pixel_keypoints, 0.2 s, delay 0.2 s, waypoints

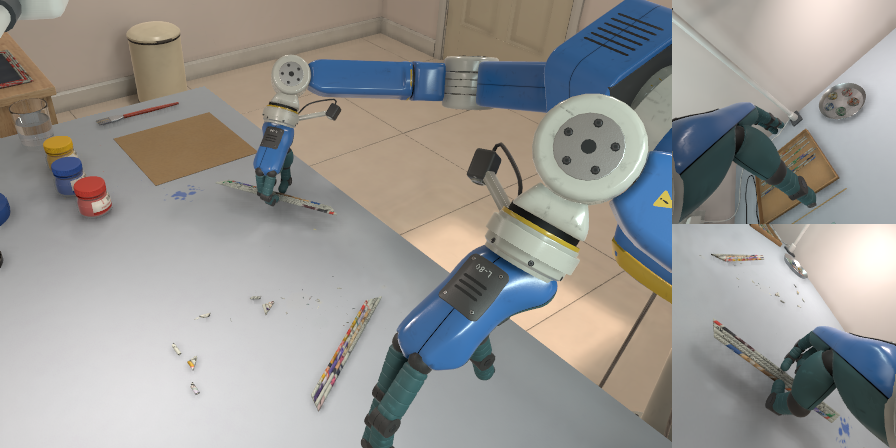R -109 -43 1193, -1 81 58, -39 53 -75, 11, tips 17 25 107, 19 57 108, 6 45 64. L 77 140 511, -1 81 59, 79 -35 50, 96, tips 15 12 123, 21 -106 124, 4 -106 125. Camera 692, 1 -81 -59

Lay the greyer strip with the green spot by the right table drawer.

R436394522443472519437482523t500502498i500496498m500500500 L613593500
